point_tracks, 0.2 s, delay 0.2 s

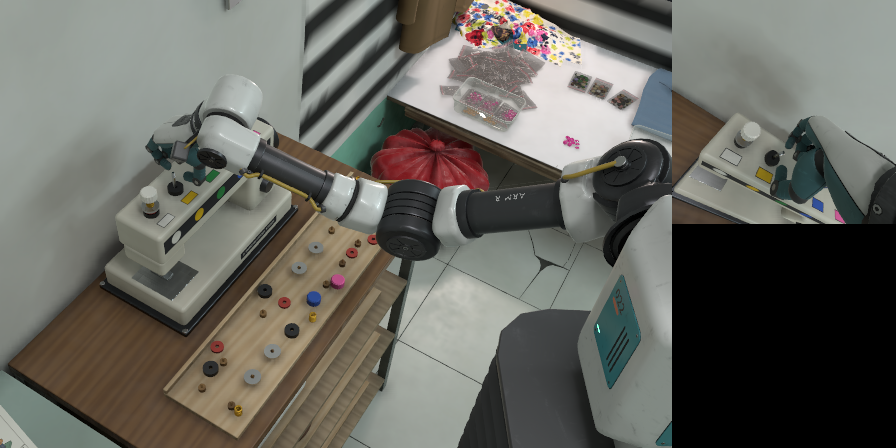R -260 -80 1322, -8 66 75, -85 -44 30, 15, tips 17 26 106, 17 69 107, 6 43 71, -10 40 63, -21 40 57. Base. Camera 1207, 7 -66 -75
0: (172.9, 119.9, 1.233)
1: (186.4, 179.0, 1.317)
2: (169.7, 170.1, 1.328)
3: (0.017, 0.026, 0.106)
4: (0.017, 0.069, 0.107)
5: (0.006, 0.043, 0.071)
6: (-0.010, 0.040, 0.063)
7: (-0.021, 0.040, 0.057)
base: (0.000, 0.000, 0.000)

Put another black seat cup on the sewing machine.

0: (204.0, 158.3, 1.189)
1: (214.5, 219.3, 1.270)
2: (200.2, 205.8, 1.287)
3: (0.017, 0.024, 0.107)
4: (0.017, 0.070, 0.107)
5: (0.006, 0.044, 0.074)
6: (-0.010, 0.040, 0.067)
7: (-0.021, 0.039, 0.059)
